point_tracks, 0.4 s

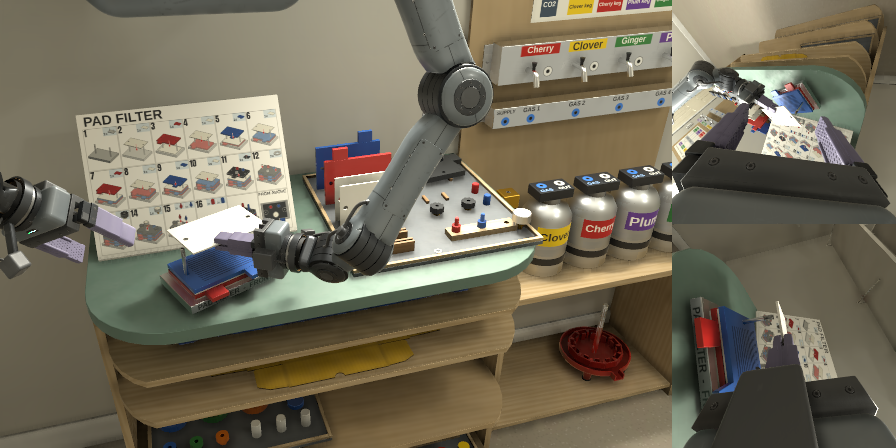R -203 31 1155, -95 -13 28, -2 -87 -49, 3. L -341 28 923, 50 38 78, -87 25 43, 94. Base. Camera 735, -1 -86 -51
0: (284.2, 249.9, 1.122)
1: (223.3, 245.6, 1.160)
2: (221.9, 234.9, 1.149)
10: (26.6, 209.5, 0.830)
11: (72.2, 251.7, 0.948)
12: (127.8, 233.0, 0.898)
base: (0.000, 0.000, 0.000)

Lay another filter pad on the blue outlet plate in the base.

0: (281.3, 254.7, 1.124)
1: (220.2, 249.2, 1.161)
2: (219.0, 240.0, 1.151)
10: (27.4, 209.5, 0.830)
11: (73.0, 251.7, 0.948)
12: (128.5, 232.9, 0.899)
